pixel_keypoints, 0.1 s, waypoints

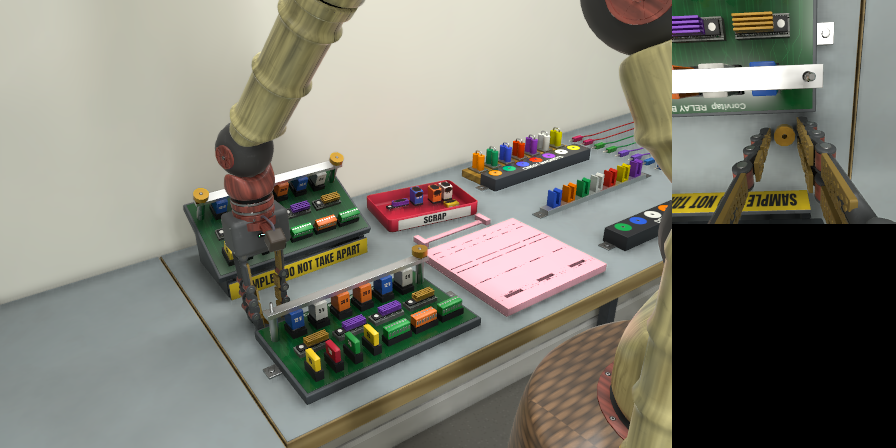R -111 139 980, 7 89 45, -86 28 -43, 34. Base. Camera 589, -6 -89 -46

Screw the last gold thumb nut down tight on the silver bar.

R422529501441620496422630505 B500500500
